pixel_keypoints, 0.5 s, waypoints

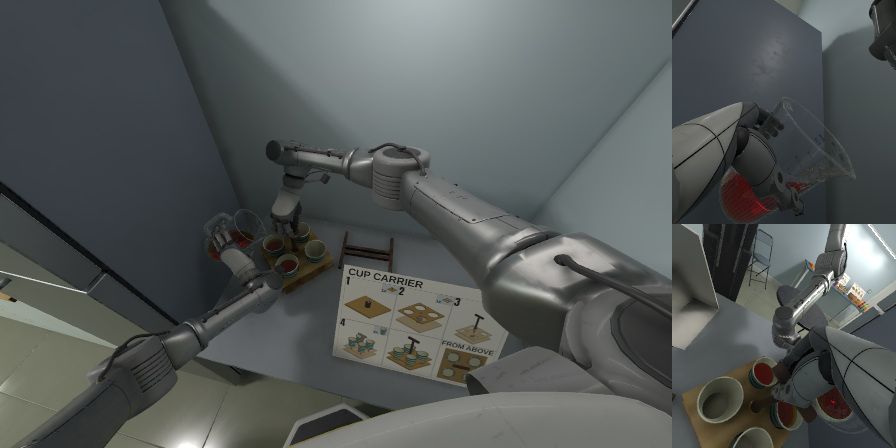R -138 22 812, 0 65 76, -46 67 -58, 10, tips 16 34 135, 25 61 137, 7 59 136, -12 62 131. L -326 35 854, -26 -56 79, 61 54 58, 104, tips 9 10 133, 25 -113 133, 6 -111 136, -11 -111 131. Base. Head -17 49. Camera 825, 0 -66 -76

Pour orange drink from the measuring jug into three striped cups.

R450468498457505495454512502t501505499i500494498m500500500r500499500 L400550498414526494387500503t502450502i499523504m501516501r500505501 B500500500
